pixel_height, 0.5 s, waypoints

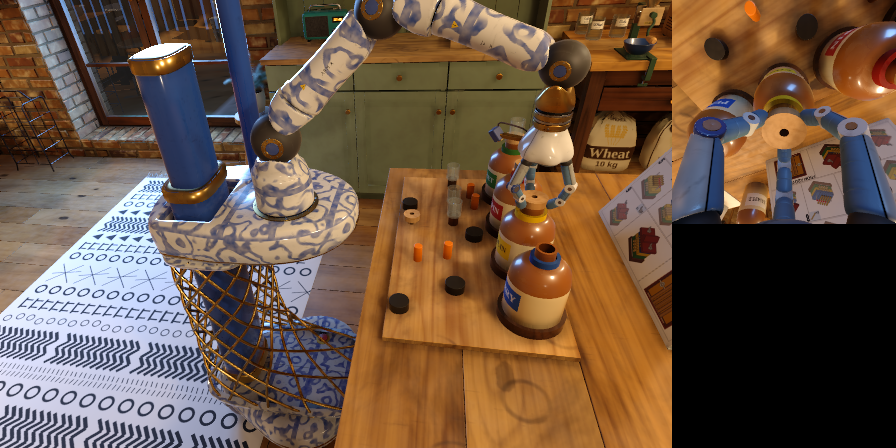R 346 472 707, 0 100 1, 92 -1 39, 41, tips 0 -28 145, 25 14 145, -25 15 145. Base. Camera 657, -4 58 81, 100 8 0

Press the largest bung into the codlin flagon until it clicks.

R533197184500500501505t500497500i502501500m498501500 B500500500
